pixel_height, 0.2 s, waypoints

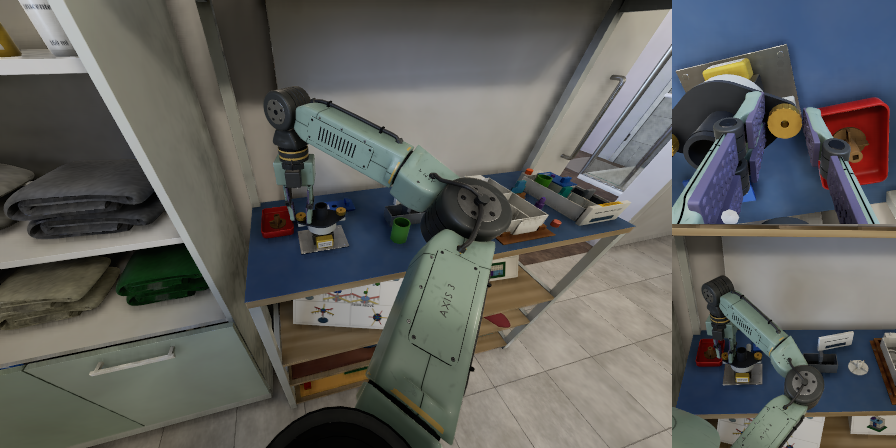R -90 349 480, 0 100 0, -100 0 -1, 30. Camera 453, 0 63 78, 100 0 0

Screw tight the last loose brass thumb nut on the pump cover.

R300212104500500500489
